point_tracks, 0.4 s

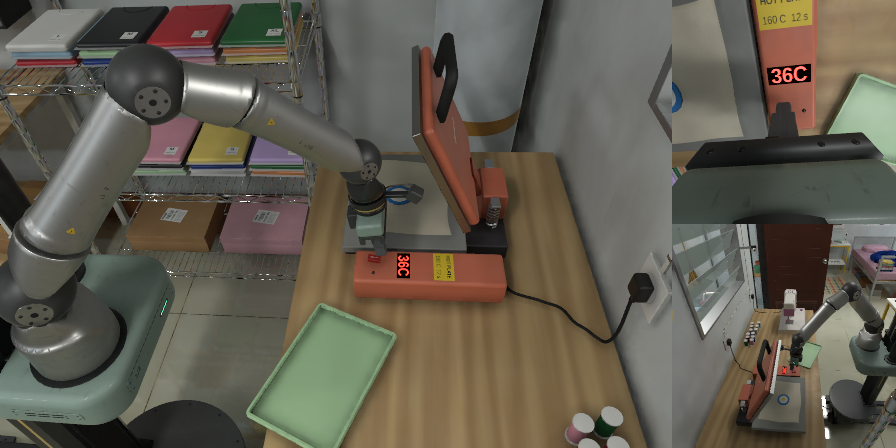R 89 49 1024, 22 70 68, -10 71 -69, 0. Camera 1644, -7 -70 -71
0: (369.0, 204.3, 0.942)
1: (379.9, 243.9, 1.031)
2: (379.5, 251.4, 1.017)

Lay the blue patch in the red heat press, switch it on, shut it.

0: (366.8, 200.6, 0.938)
1: (378.3, 241.0, 1.026)
2: (378.0, 248.4, 1.012)
